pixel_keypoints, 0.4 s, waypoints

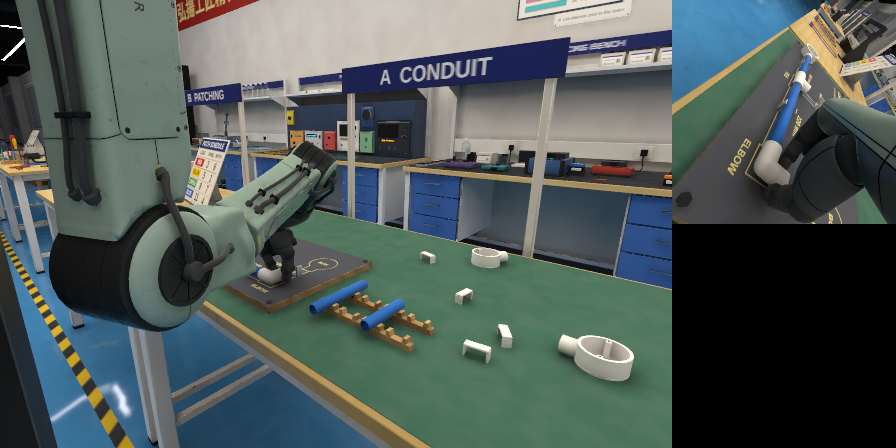R -116 97 773, 11 91 41, -70 -22 68, 9, tips 21 36 148, 22 75 150, 9 54 76, -13 51 68. Camera 337, -1 -96 -27

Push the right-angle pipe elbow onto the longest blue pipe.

R432489503446570507440566499t501513496i502487496m500500501r500499501
